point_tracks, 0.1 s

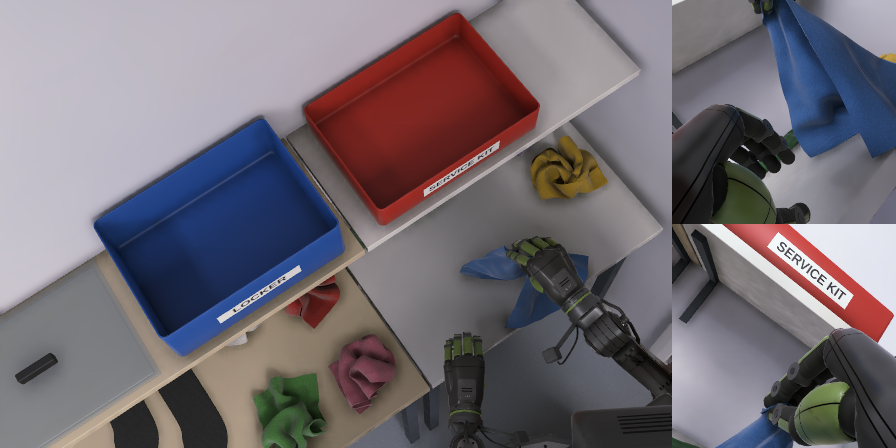R 334 56 1768, -44 -37 81, -43 -71 -56, 0, tips 14 42 124, 22 49 125, 5 51 127, -13 47 122, -28 49 109. L 272 256 1896, 10 -37 92, 3 93 37, 36, tips 15 -21 124, 21 -72 126, 4 -73 125, -13 -73 121, -27 -75 109. Base. Camera 1932, -10 -37 -92
0: (555.1, 280.4, 1.670)
1: (516.1, 256.9, 1.774)
2: (512.6, 249.5, 1.762)
3: (0.014, 0.042, 0.124)
4: (0.022, 0.049, 0.125)
5: (0.005, 0.051, 0.127)
6: (-0.013, 0.047, 0.122)
7: (-0.028, 0.049, 0.109)
10: (473.0, 382.8, 1.786)
11: (470.8, 363.3, 1.907)
12: (471.5, 338.7, 1.886)
13: (0.015, -0.021, 0.124)
14: (0.021, -0.072, 0.126)
15: (0.004, -0.073, 0.125)
16: (-0.013, -0.073, 0.121)
17: (-0.027, -0.075, 0.109)
base: (0.000, 0.000, 0.000)

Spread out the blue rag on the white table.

3: (0.018, 0.071, 0.110)
4: (0.019, 0.034, 0.118)
5: (0.005, 0.040, 0.121)
7: (-0.028, 0.050, 0.109)
10: (483.8, 390.1, 1.793)
11: (482.6, 366.4, 1.912)
12: (484.6, 343.0, 1.888)
